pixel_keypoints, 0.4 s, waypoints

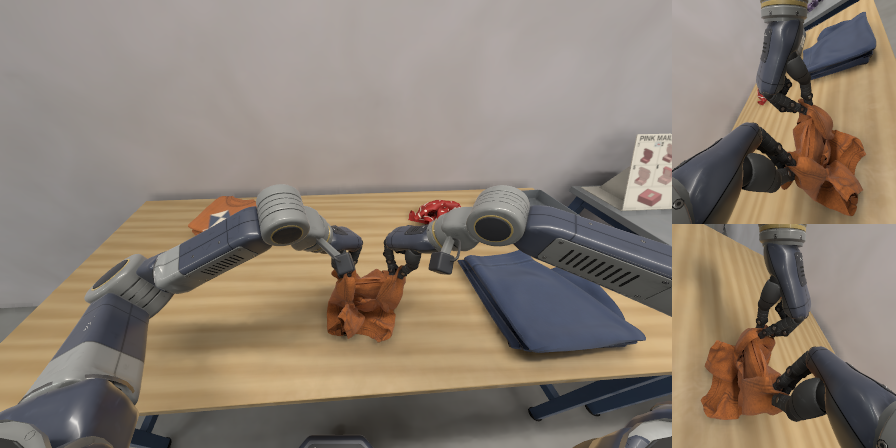R 135 104 501, 0 76 65, -74 -43 51, 0, tips 16 35 125, 24 50 126, 6 50 125, -10 43 56, -22 42 51. L 19 104 501, 0 76 65, -74 43 -51, 0, tips 14 -38 126, 25 -49 125, 6 -50 125, -10 -43 56, -22 -42 51. Base. Head 0 40. Camera 1386, 0 -76 -65

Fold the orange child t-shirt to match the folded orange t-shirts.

R570508499564572495554563502t505544476i492478488m497480487r500500500l500500500 L509508499504571499511564499t507455474i492521489m498518488r500500500l500500500 B500500500
